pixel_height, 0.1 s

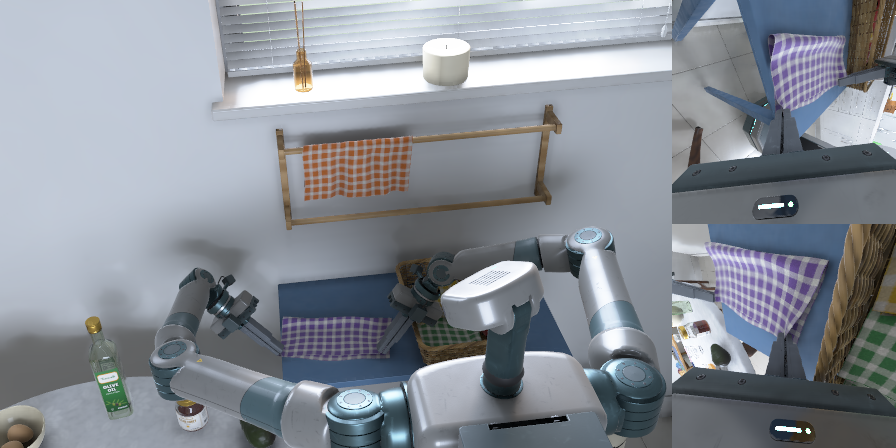R 55 1341 1332, -57 80 -19, 81 59 1, 2. L -213 1342 1342, 70 70 -16, 71 -71 2, 2. Base. Camera 1364, -3 58 81, 100 5 0

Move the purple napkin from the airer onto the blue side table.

R383347023500500499498 L276347021500501500498 B500500500
